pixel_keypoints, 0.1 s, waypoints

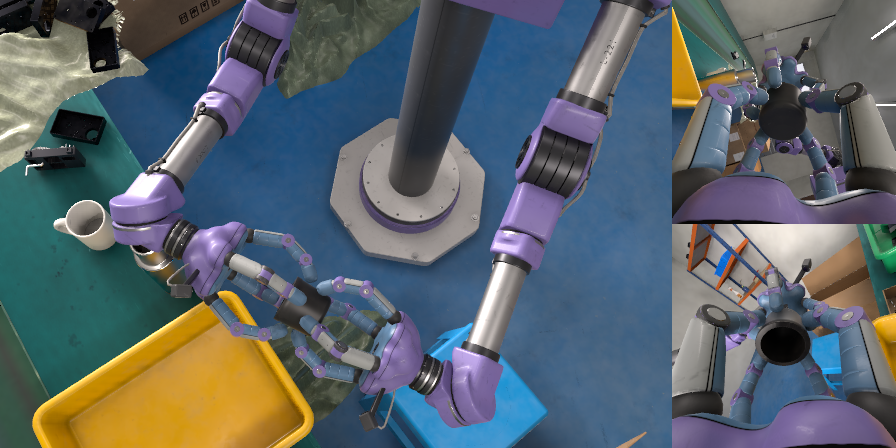R -69 120 990, 87 49 1, -15 25 96, 76, tips 0 -48 179, 47 0 179, 0 48 179, -47 0 179. L -33 139 988, -88 -48 -2, -11 23 -97, 65, tips 0 41 177, 44 0 178, 0 -43 178, -42 0 178. Camera 1289, 0 -34 -94

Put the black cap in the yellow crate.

R388557501457607507453619495t500507500i494500500m500495500r506500500 L545687501475645508480621493t500476489i457498477m500543477r545495474
